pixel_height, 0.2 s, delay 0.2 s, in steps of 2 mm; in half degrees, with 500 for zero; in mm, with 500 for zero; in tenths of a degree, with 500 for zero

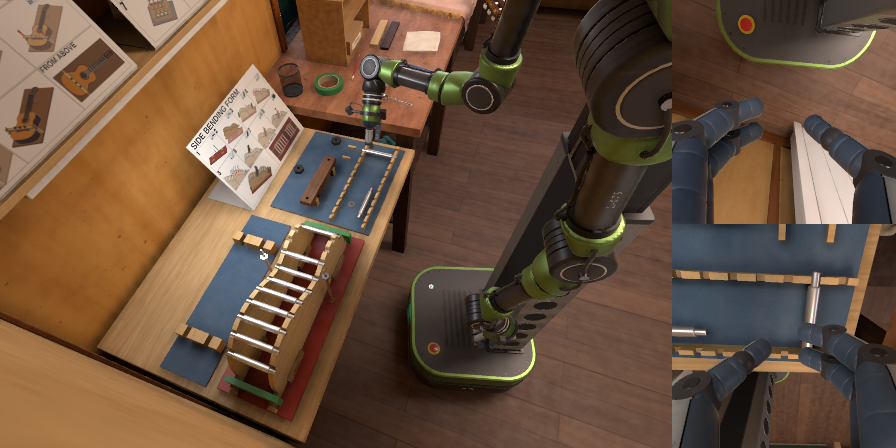R 27 927 950, 0 100 -1, 27 1 96, 21, tips 0 -19 145, 12 20 146, -12 19 146. L 337 1185 352, 0 100 0, 100 0 -9, 34, tips 0 26 146, 12 -25 147, -12 -25 147. Base. Camera 1846, -8 83 56, 99 10 0

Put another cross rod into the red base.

R376137449501515500505t500497501i500502501m500502501 L489340330500500500501t500500500i500500500m500500500 B500500500
